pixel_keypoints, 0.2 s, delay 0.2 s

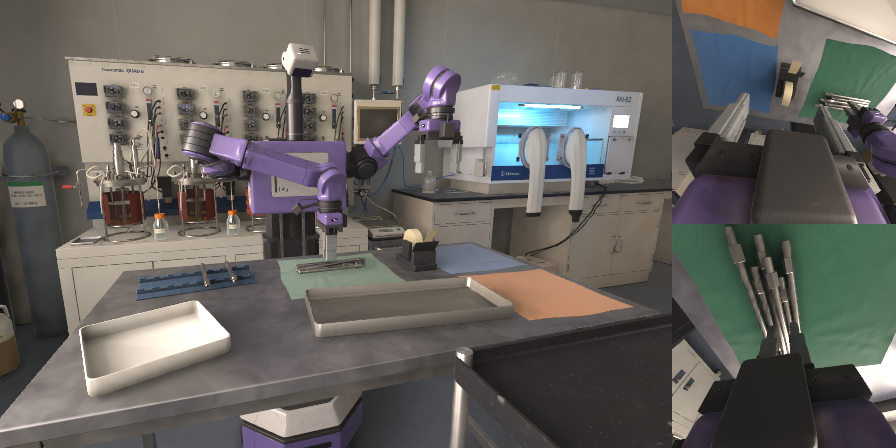R -18 86 1022, 0 98 20, 28 19 -94, 18. L 268 -147 962, 0 98 20, -96 6 -28, 94. Base. Camera 330, 0 -98 -20

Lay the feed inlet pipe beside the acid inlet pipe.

R483464485482525486484531484 L602345500 B500500500
